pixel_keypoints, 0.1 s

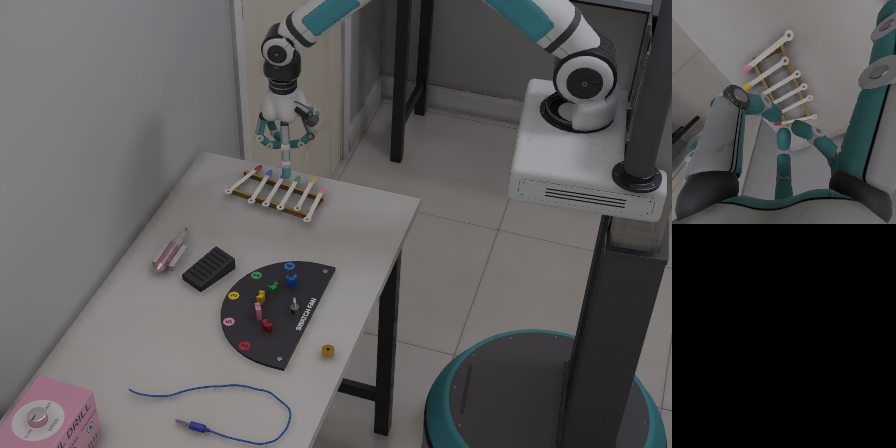R -110 -170 2245, 0 76 65, -97 -16 19, 18, tips 0 -17 133, 113 -37 129, 10 14 133, -10 14 133, -113 -37 129. Base. Camera 2300, 0 -76 -65

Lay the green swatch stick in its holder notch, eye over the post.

R447325506456395506442392505t500500500i501500500m500500500r500500500l499500500 B500500500
